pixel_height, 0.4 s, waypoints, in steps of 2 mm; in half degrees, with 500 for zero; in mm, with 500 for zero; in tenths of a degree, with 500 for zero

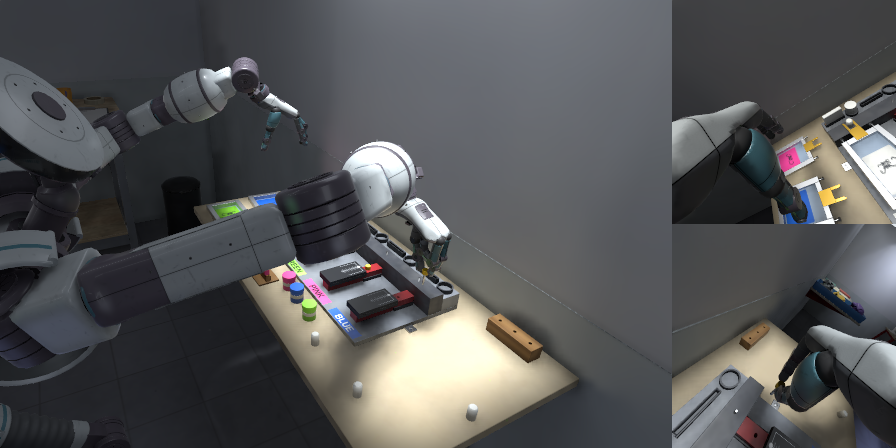R 238 601 945, 3 100 0, 63 -2 -77, 2, tips 21 42 153, 25 72 155, 9 56 78. L -150 492 1498, 0 100 0, -86 0 -51, 119, tips 22 14 152, 30 -130 154, 6 -130 154. Base. Camera 1616, 2 46 89, 100 -4 0

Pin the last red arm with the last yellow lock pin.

R403273486500518503498t503509498i501491497m500500500 L284142562500500501500
